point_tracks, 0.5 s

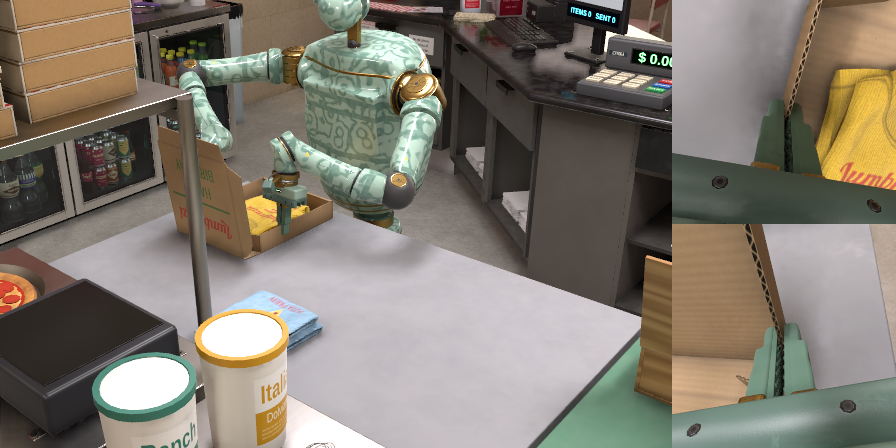R -410 -73 2172, -40 77 -50, -89 -20 41, 4. L -135 12 2112, -7 94 33, -76 -26 59, 3. Base. Camera 1810, -1 -90 -43
0: (200.5, 161.8, 2.232)
1: (182.4, 196.2, 2.168)
2: (175.1, 194.6, 2.177)
10: (284.4, 182.7, 2.073)
11: (278.9, 226.5, 2.119)
12: (285.4, 228.9, 2.106)
base: (0.000, 0.000, 0.000)

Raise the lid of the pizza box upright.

0: (200.7, 162.1, 2.232)
1: (182.8, 196.7, 2.167)
2: (174.6, 194.8, 2.178)
10: (284.3, 183.0, 2.072)
11: (278.3, 226.6, 2.120)
12: (285.9, 229.4, 2.104)
